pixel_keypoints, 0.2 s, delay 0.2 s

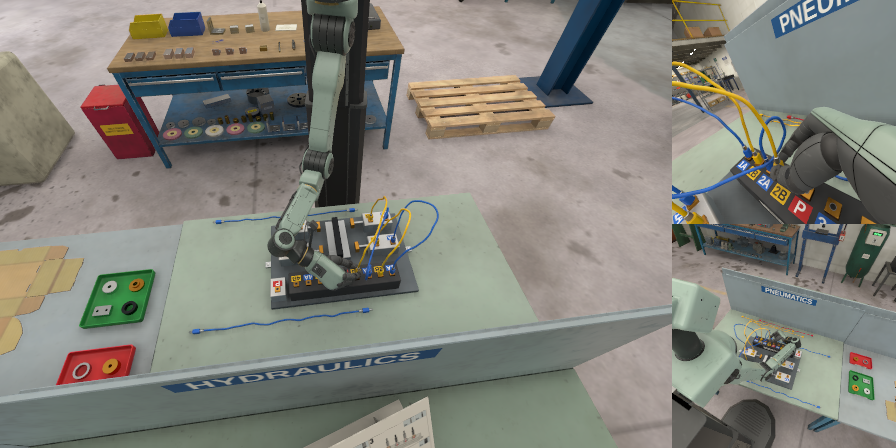R 64 154 1032, 71 11 70, 46 68 -57, 1, tips 23 42 148, 22 69 150, 8 54 75, -14 52 67. Base. Camera 1033, -1 -62 -79

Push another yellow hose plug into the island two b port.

R491567509517569502519572507t501517494i503482494m500500499r500500500 B500500500
